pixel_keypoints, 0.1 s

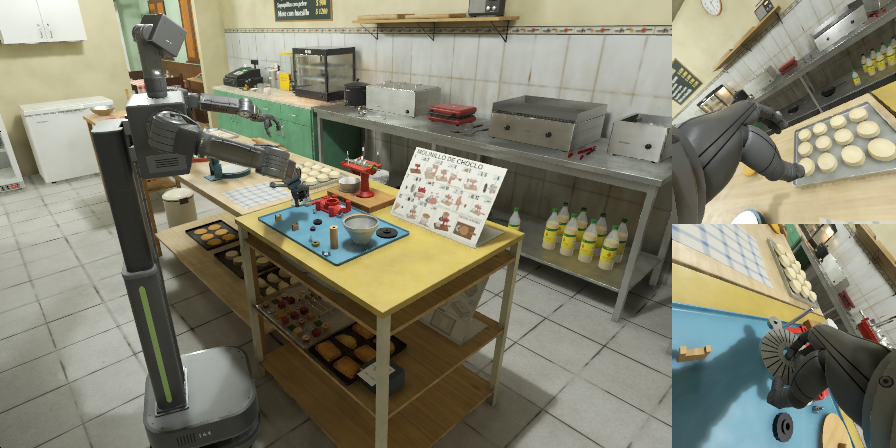R -150 -80 1837, 13 88 45, 17 -47 87, 17, tips 14 19 91, 14 59 92, 6 37 53, -9 36 47, -18 35 43. L -301 -446 2156, 30 78 55, -50 62 -61, 56, tips 12 -7 105, 20 -75 106, 5 -76 106, -9 -34 55, -18 -33 50. Base. Camera 765, -3 -91 -42

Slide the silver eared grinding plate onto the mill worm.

R457426488467465495467461488t501524488i506475483m500500500r500499500l500500500 L433329481439368478447361473t500490500i500510500m500512500l500500500 B500500500
